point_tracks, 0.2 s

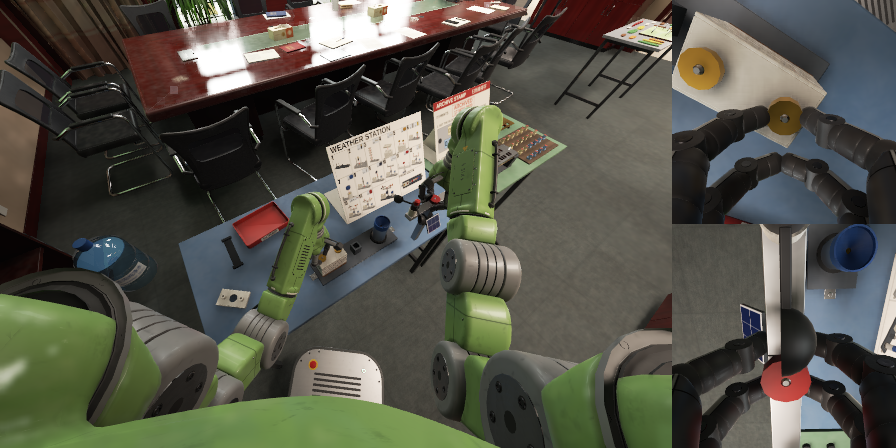R 299 -66 687, 0 56 83, -55 -69 47, 16, tips 19 -15 145, 18 17 146, -18 17 145, -18 -16 145. L -63 105 759, 0 56 83, -45 74 -50, 19, tips 18 18 147, 18 -17 147, -18 -7 142, -18 4 142. Base. Camera 804, 0 -56 -83
0: (449.0, 172.0, 0.588)
1: (437.0, 205.3, 0.678)
2: (428.0, 197.7, 0.696)
3: (0.019, -0.015, 0.145)
4: (0.018, 0.017, 0.146)
5: (-0.018, 0.017, 0.145)
6: (-0.018, -0.016, 0.145)
10: (313.7, 235.8, 0.660)
11: (313.7, 258.8, 0.749)
12: (319.3, 249.4, 0.769)
13: (0.018, 0.018, 0.147)
14: (0.018, -0.017, 0.147)
15: (-0.018, -0.007, 0.142)
16: (-0.018, 0.004, 0.142)
base: (0.000, 0.000, 0.000)

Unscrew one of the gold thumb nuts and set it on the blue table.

0: (449.2, 171.7, 0.586)
1: (435.4, 203.5, 0.680)
2: (430.0, 199.0, 0.691)
3: (0.019, 0.022, 0.120)
4: (0.018, -0.037, 0.098)
5: (-0.018, -0.036, 0.101)
6: (-0.018, 0.036, 0.102)
10: (313.0, 238.1, 0.654)
11: (315.8, 259.6, 0.746)
12: (316.0, 253.0, 0.760)
13: (0.018, 0.008, 0.144)
14: (0.018, -0.006, 0.142)
15: (-0.018, -0.001, 0.140)
16: (-0.018, -0.001, 0.140)
